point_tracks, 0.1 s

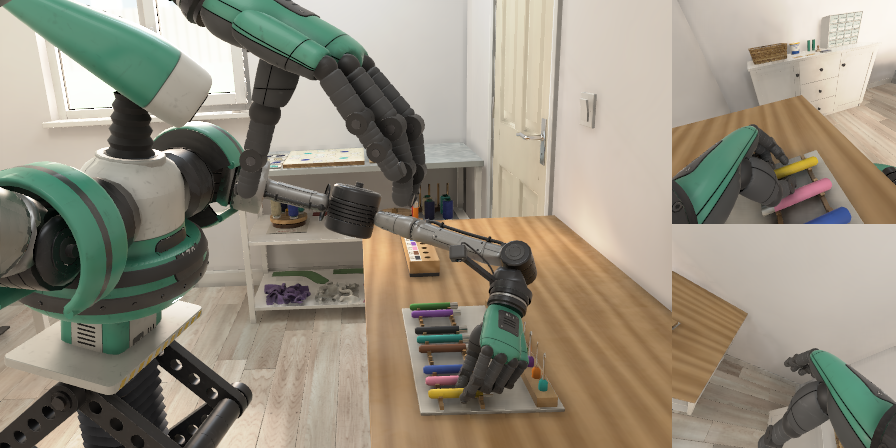R -8 -29 418, 5 96 28, 97 2 -26, 96, tips 15 -12 123, 21 106 124, 4 106 125, -13 107 122, -28 104 102. L 192 248 891, -45 88 18, 3 -19 98, 9, tips 15 -30 124, 15 -64 125, 6 -43 74, -10 -40 66, -21 -39 59. Base. Camera 522, -5 -96 -28
0: (312.2, 0.0, 0.384)
1: (246.9, 181.1, 0.433)
2: (405.4, 181.5, 0.403)
3: (0.015, -0.012, 0.123)
4: (0.021, 0.106, 0.124)
5: (0.004, 0.106, 0.125)
6: (-0.013, 0.107, 0.122)
7: (-0.028, 0.104, 0.102)
10: (502.9, 320.6, 0.869)
11: (461.4, 383.9, 0.905)
12: (464.9, 392.8, 0.877)
13: (0.015, -0.030, 0.124)
14: (0.015, -0.064, 0.125)
15: (0.006, -0.043, 0.074)
16: (-0.010, -0.040, 0.066)
17: (-0.021, -0.039, 0.059)
base: (0.000, 0.000, 0.000)

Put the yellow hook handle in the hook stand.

0: (312.2, -0.1, 0.385)
1: (246.9, 181.0, 0.433)
2: (405.4, 181.4, 0.403)
10: (502.9, 320.5, 0.870)
11: (461.7, 384.6, 0.903)
12: (464.6, 391.8, 0.880)
13: (0.015, -0.034, 0.124)
14: (0.015, -0.060, 0.125)
15: (0.006, -0.043, 0.073)
